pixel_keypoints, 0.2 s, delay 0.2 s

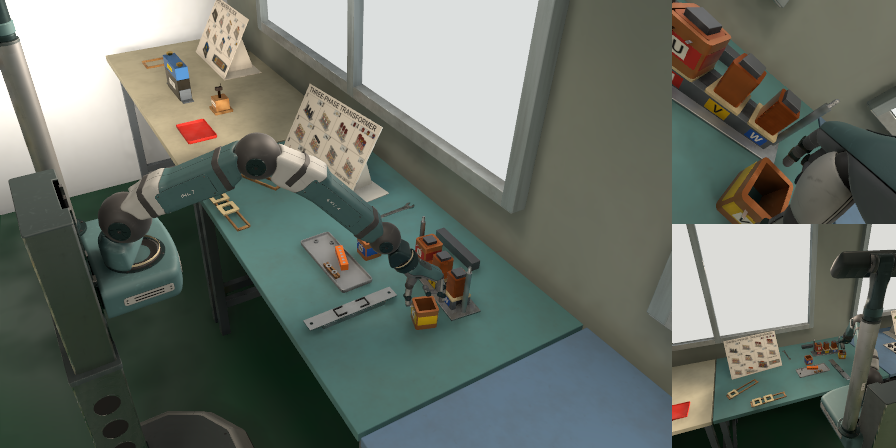R 227 193 1551, 2 86 51, 99 -9 12, 48, tips 15 4 125, 15 90 126, 6 43 74. Base. Camera 1994, -1 -81 -59

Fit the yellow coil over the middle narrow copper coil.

R589562507575621506600617507t500500500i500500500m500500500 B500500500
